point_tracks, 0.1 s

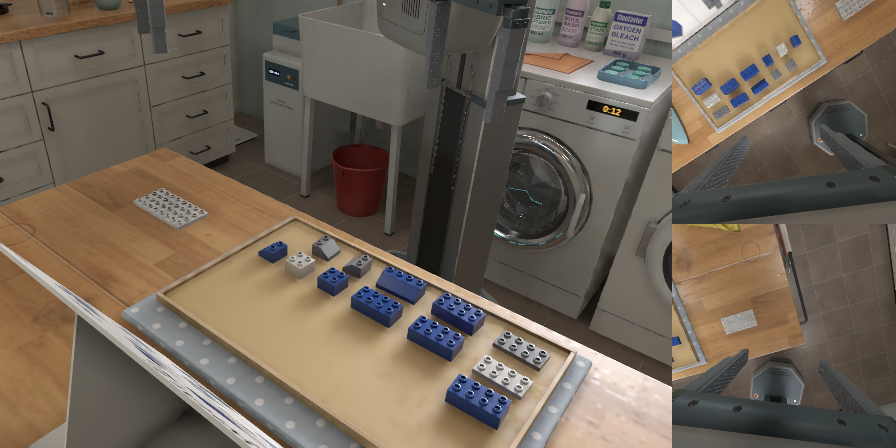R -329 -336 1023, -5 85 53, -45 -49 75, 128. L 171 -177 782, -4 85 53, -45 -49 75, 128. Base. Camera 1390, 4 -85 -53
0: (141.7, -38.4, 0.959)
1: (159.7, 45.6, 0.967)
2: (142.6, 25.1, 1.078)
10: (475.5, 1.3, 0.719)
11: (429.3, 77.3, 0.838)
12: (495.8, 112.6, 0.727)
base: (0.000, 0.000, 0.000)

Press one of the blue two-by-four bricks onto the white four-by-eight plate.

0: (140.0, -36.7, 0.958)
1: (158.2, 47.4, 0.967)
2: (141.2, 26.5, 1.077)
10: (473.8, 3.3, 0.717)
11: (427.8, 79.0, 0.837)
12: (494.1, 114.7, 0.726)
